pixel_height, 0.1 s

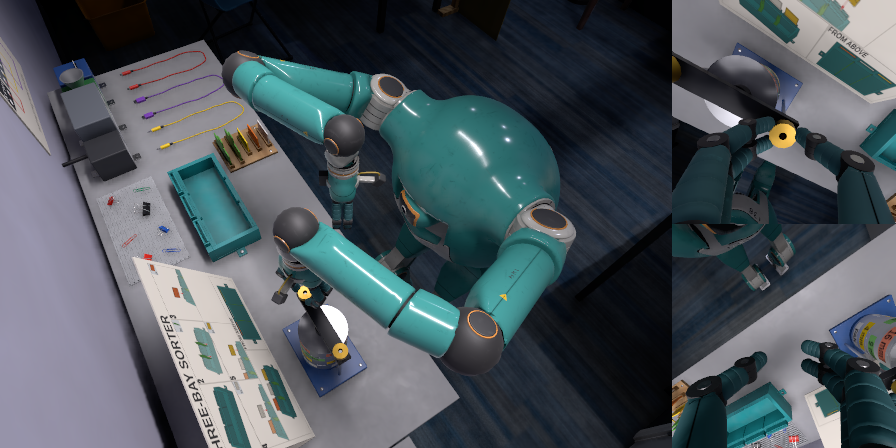R 15 790 534, 0 100 0, 1 0 -100, 37, tips 0 -27 146, 12 27 147, -12 27 147. L -61 815 356, 0 100 0, -85 0 52, 21, tips 0 20 145, 12 -18 146, -12 -18 146. Base. Camera 1007, 0 84 54, 100 0 0

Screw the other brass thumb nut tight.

R341210217500500500501t500500500i500500500m500500500 L304291192500556500485t500488496i500507498m500507498 B500500500
